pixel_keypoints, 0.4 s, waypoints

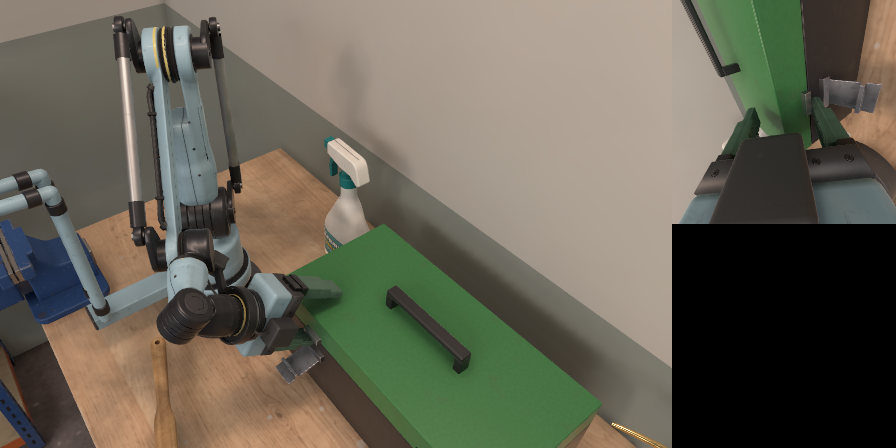R -28 124 777, 65 10 75, -47 84 29, 74. Camera 771, 0 -74 -67

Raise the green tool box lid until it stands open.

R422616466505573469473655470
